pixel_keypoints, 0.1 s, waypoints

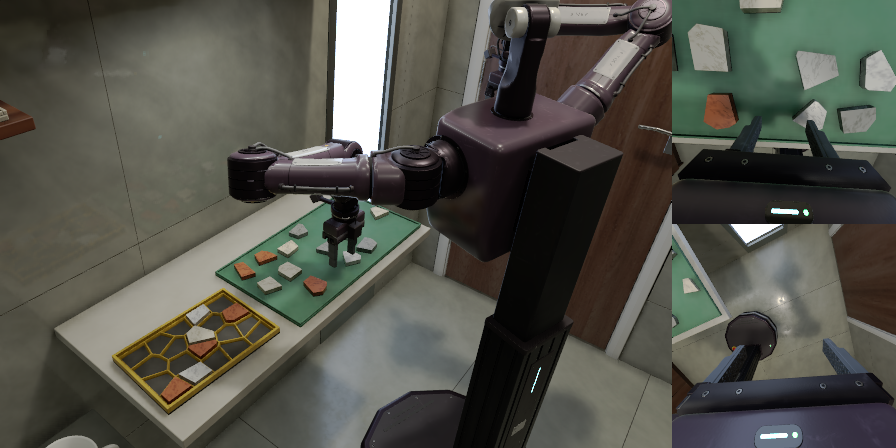R 468 -316 1551, -3 83 56, 82 -29 48, 110. L 16 81 1403, -4 83 56, 64 -41 65, 63. Base. Camera 908, 3 -83 -56

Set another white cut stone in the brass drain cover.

R672271499647340499678326499 L512483510519530510501553509 B500500500
